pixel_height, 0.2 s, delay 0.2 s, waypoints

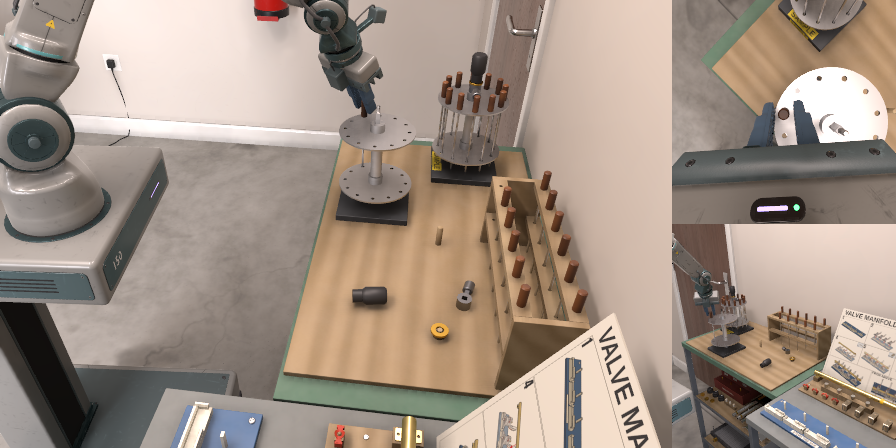R 55 486 1001, 31 91 29, 67 0 -74, 21. Camera 691, 0 61 79, 100 0 0

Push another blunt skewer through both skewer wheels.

R364099213500500500498
